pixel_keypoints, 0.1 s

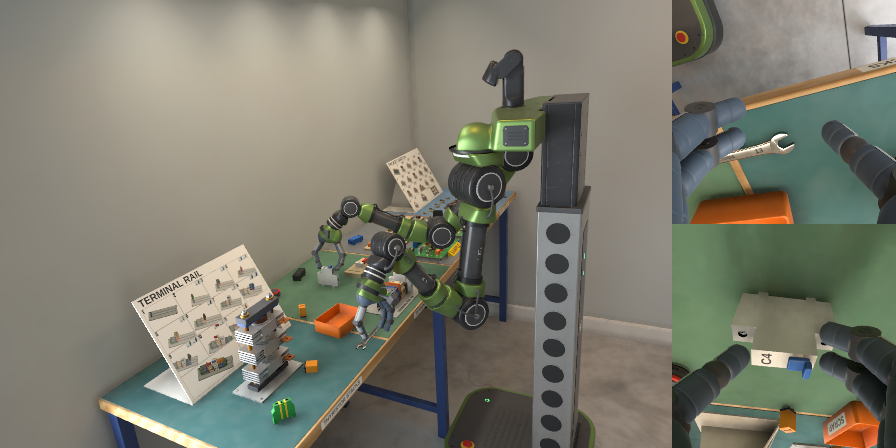R -29 155 1830, -6 100 0, 96 6 -27, 48, tips 0 -33 145, 12 33 146, -12 32 146. L 106 289 1350, 10 95 30, -78 26 -57, 53, tips 0 35 146, 12 -34 147, -12 -35 146. Base. Camera 779, -10 -95 -31

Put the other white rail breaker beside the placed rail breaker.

R493517502485564501499566503t500504501i500496501m500496500 L534596500528662502546649498t500500500i500501500m500500500 B500500500
